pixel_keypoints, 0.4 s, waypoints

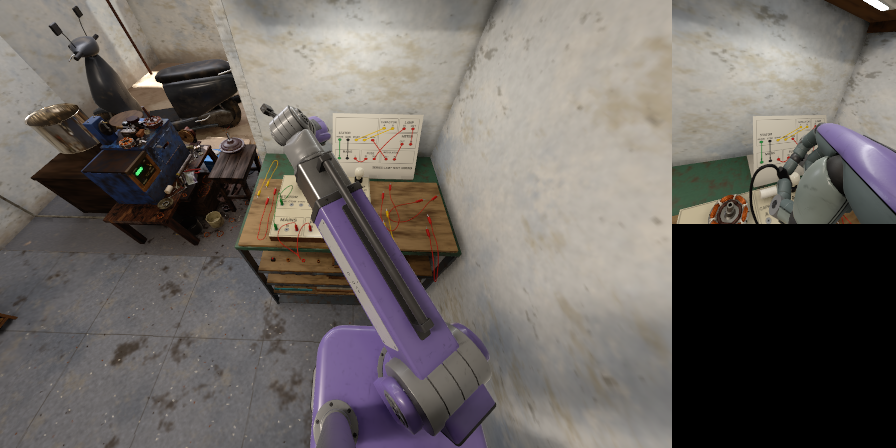R -88 -258 698, -27 16 95, 66 -69 30, 0, tips 17 39 103, 19 59 104, 7 32 69, -8 29 64, -17 31 56. Base. Head 2 55. Camera 1666, 0 -58 -82

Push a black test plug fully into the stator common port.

R465417683454430651458427651t502513493i502490494m500500500r500500499l500500501
